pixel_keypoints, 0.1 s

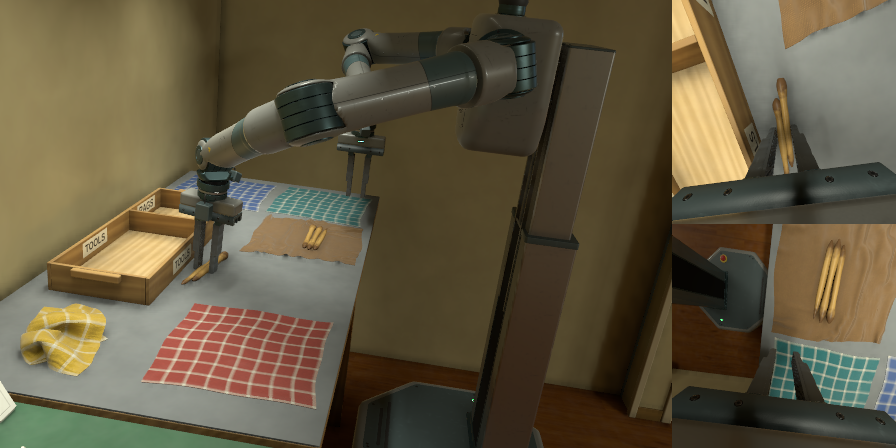R 56 -90 1771, -10 94 33, -98 -14 10, 29. L -294 93 1410, -16 93 34, 95 23 -20, 26. Base. Camera 604, 10 -94 -34

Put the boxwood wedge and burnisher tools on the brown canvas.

R523390500 L374486501378563501362557500 B500500500
